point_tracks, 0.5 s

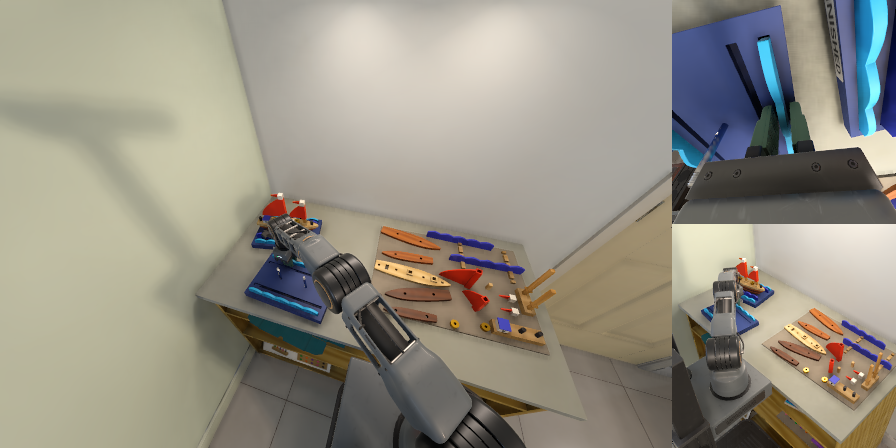R -177 140 862, 0 69 72, 35 -68 65, 18. Base. Camera 1555, 0 -70 -71
0: (283.9, 239.3, 0.776)
1: (286.7, 263.1, 0.850)
2: (291.5, 255.5, 0.875)
base: (0.000, 0.000, 0.000)

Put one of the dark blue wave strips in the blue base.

0: (299.8, 229.9, 0.741)
1: (299.9, 255.7, 0.815)
2: (307.4, 247.7, 0.840)
